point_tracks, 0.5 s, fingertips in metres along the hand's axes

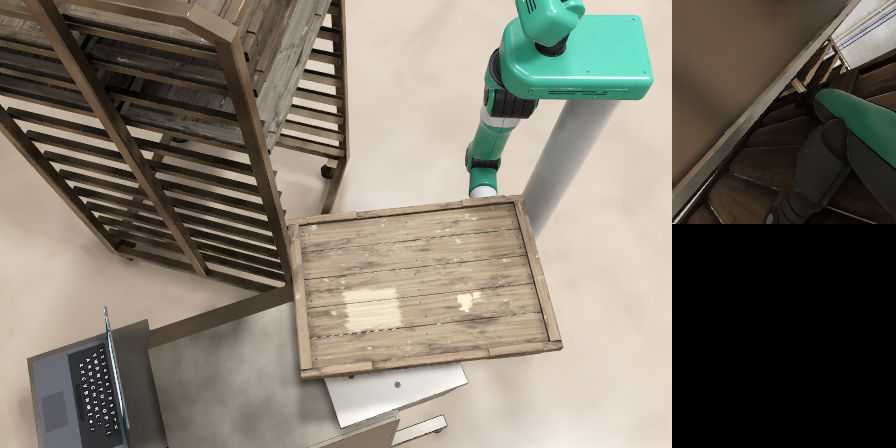R 180 167 1743, -96 -22 -17, -14 91 -39, 119, tips 21 -45 130, 30 160 130, 6 161 131. Camera 2758, -4 -43 -90
0: (443.5, 294.0, 1.763)
1: (404.4, 260.9, 1.770)
2: (399.3, 309.9, 1.716)
3 thumb: (0.021, -0.045, 0.130)
4 index: (0.030, 0.160, 0.130)
5 middle: (0.006, 0.161, 0.131)

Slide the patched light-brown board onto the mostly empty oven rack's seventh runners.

0: (446.9, 298.4, 1.722)
1: (418.3, 254.4, 1.743)
2: (396.5, 299.0, 1.696)
3 thumb: (0.013, -0.042, 0.130)
4 index: (0.030, 0.159, 0.131)
5 middle: (-0.001, 0.157, 0.133)
